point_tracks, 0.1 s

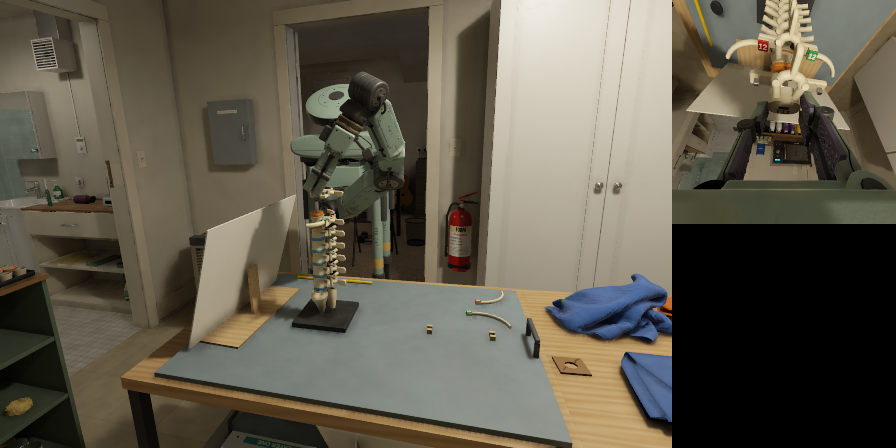R -48 -96 935, -49 83 26, -9 25 -96, 39. Base. Camera 1355, -4 -97 -24
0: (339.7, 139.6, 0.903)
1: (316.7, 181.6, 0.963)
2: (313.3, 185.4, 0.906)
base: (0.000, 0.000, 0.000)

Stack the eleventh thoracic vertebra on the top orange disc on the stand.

0: (339.7, 141.3, 0.904)
1: (316.6, 183.4, 0.960)
2: (313.7, 186.7, 0.911)
